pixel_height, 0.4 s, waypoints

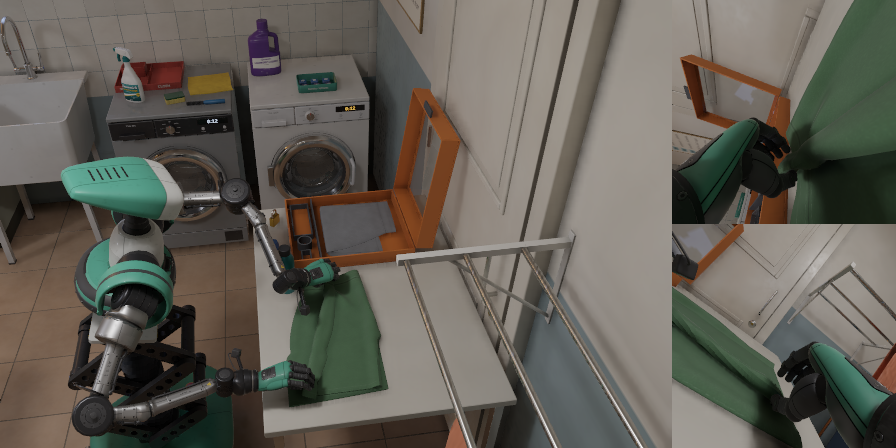R -106 1378 1053, 71 70 11, 69 -72 11, 27, tips 15 26 124, 21 67 125, 4 68 125, -12 68 122, -28 70 109. L -48 1378 1462, 11 77 63, -91 33 -24, 27, tips 15 -26 124, 21 -68 125, 4 -68 125, -12 -68 121, -28 -70 109. Base. Camera 1418, -1 62 79, 100 1 0

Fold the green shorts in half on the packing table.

R305376056499505514486t500509498i500493499m500495499r500490500l500491500 L328274065492501502501t500500500i500499500m500499500r500500500l500500500 B500500500
